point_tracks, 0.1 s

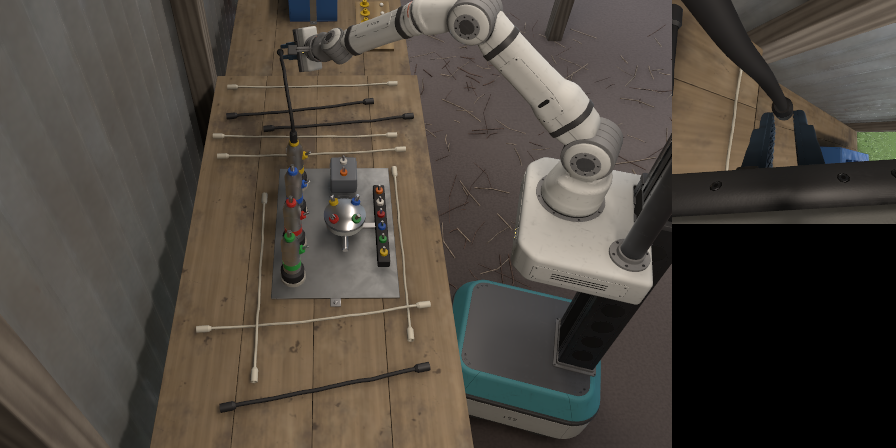R -137 -479 1688, -65 -15 75, -15 -94 -32, 17. Base. Camera 2057, 0 -63 -77
0: (312.2, 47.7, 1.599)
1: (286.7, 57.2, 1.694)
2: (284.4, 43.5, 1.683)
base: (0.000, 0.000, 0.000)

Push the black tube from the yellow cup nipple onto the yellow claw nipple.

0: (313.9, 47.9, 1.589)
1: (287.6, 54.6, 1.682)
2: (286.4, 47.1, 1.676)
